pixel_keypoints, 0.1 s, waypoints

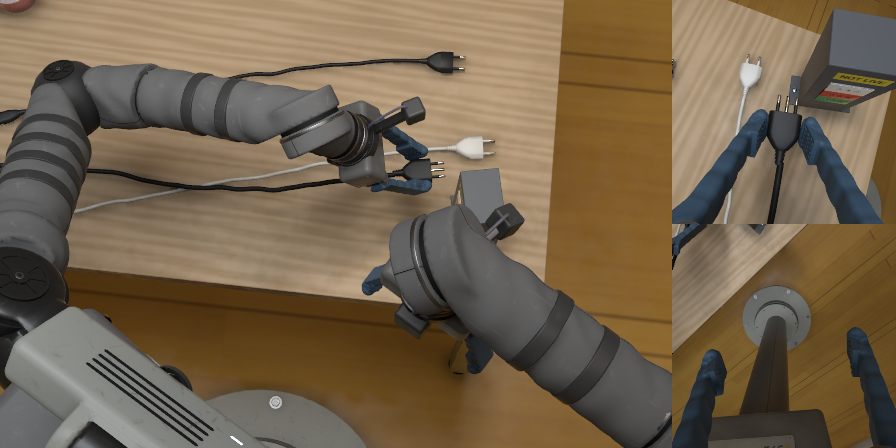R 97 101 1189, 2 28 96, 79 58 -19, 124. L 108 -75 1523, 56 18 81, 8 96 -27, 33. Camera 1556, -3 -28 -96

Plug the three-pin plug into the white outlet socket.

R596602500536580500644701500 L534432486582475489581454484
